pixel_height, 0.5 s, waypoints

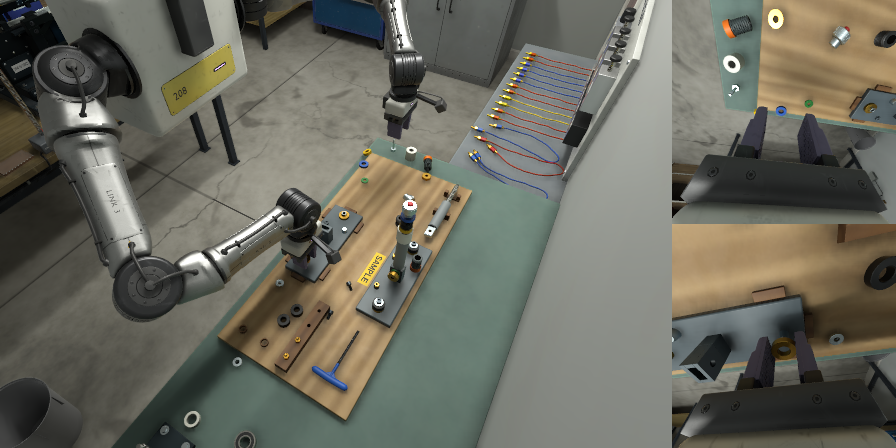R -87 803 561, 0 100 0, -52 0 -85, 28. L 164 681 904, 0 100 0, -52 0 -85, 40. Base. Camera 865, -1 77 64, 100 1 0

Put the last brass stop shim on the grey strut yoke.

R304258051500500501489 L398127184 B500500500
